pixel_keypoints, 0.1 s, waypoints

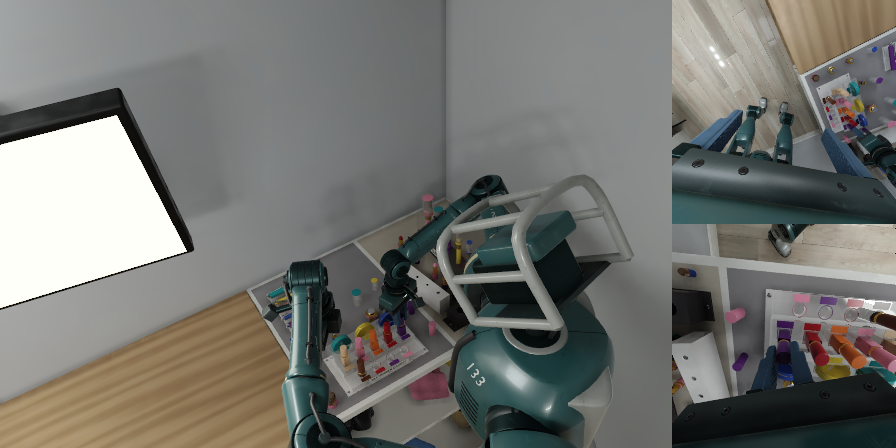R 179 264 1496, 14 77 62, -67 53 -52, 18. L -24 258 1085, 13 78 62, 18 -63 75, 110. Base. Camera 1253, -13 -78 -62

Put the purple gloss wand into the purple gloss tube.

R560596501568637498559644505 L478628500 B500500500
